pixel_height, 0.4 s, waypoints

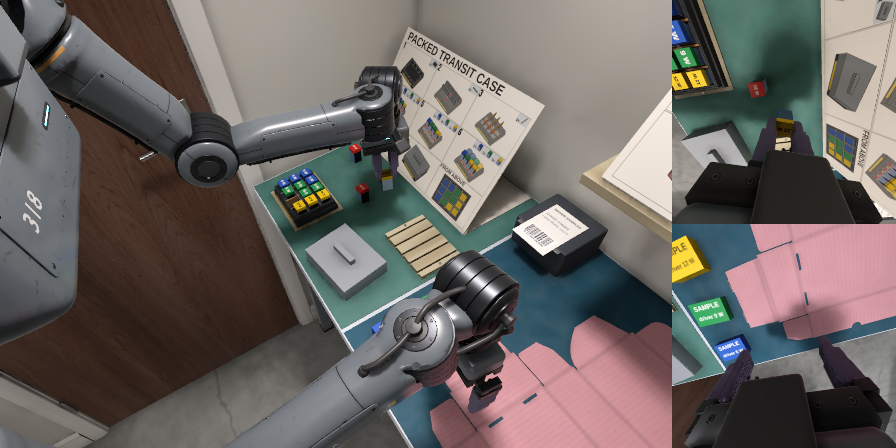R 95 605 235, 0 100 0, 37 0 -93, 94. L 27 632 692, 0 100 0, 99 -1 15, 23. Base. Camera 739, -10 75 65, 99 13 0

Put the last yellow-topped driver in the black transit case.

R456368134 L341173107500562500494 B500500500
